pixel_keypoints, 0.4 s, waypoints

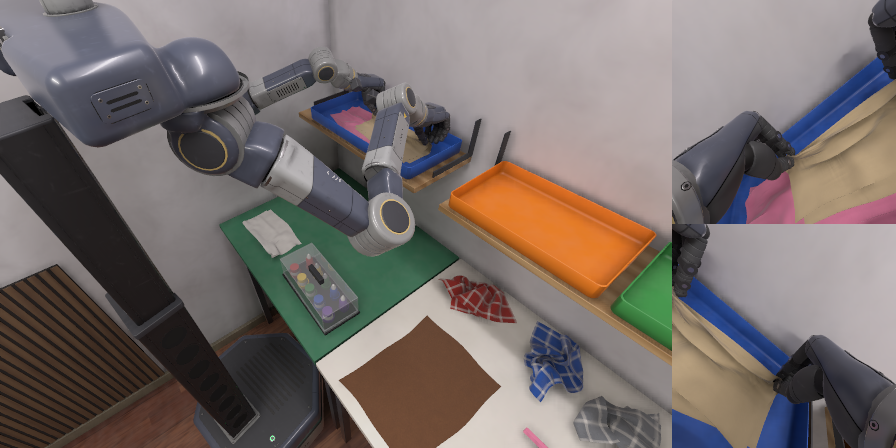R 250 -237 926, 27 53 81, 67 -71 24, 0, tips 14 35 125, 17 50 125, 4 47 125, -12 47 121, -27 49 109. L 130 -353 1043, 31 57 76, -81 57 -9, 0, tips 14 -36 125, 23 -47 125, 4 -48 126, -13 -48 122, -28 -49 109. Base. Camera 915, -6 -72 -69

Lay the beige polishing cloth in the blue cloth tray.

R591319514591376512596366514t503524491i503487495m501495497r500500500l500500500 L536278512541332511547327511t504474490i497512495m500507496r500500500l500499500
